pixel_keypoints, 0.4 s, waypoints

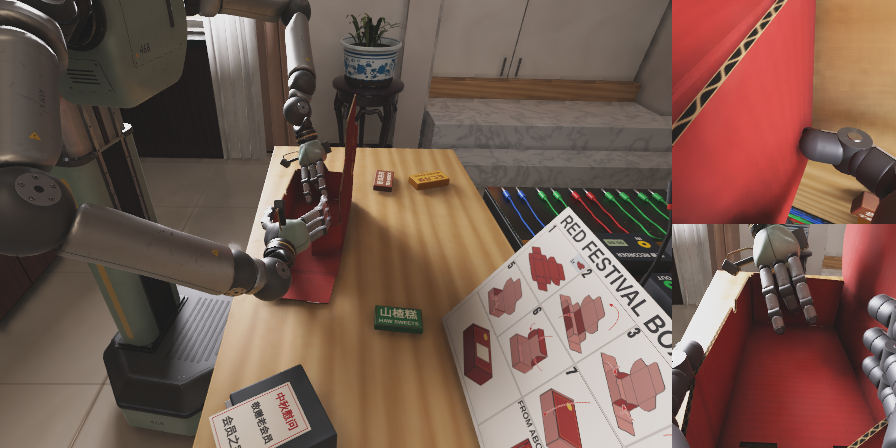R -85 -30 880, 14 -55 83, 98 -4 -19, 109, tips 0 -66 145, 23 62 147, 0 62 147, -23 64 146. L -28 -87 1089, 33 94 13, 28 -22 93, 12, tips 0 18 124, 23 -80 144, 0 -12 127, -23 -78 145. Base. Camera 586, 3 -81 -58

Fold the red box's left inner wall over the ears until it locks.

R460522491442474488501477495t500497501i500504500m500505500r500504501 L475397513490457501487458512t500486494i500501501m500518486r500499500 B500500500
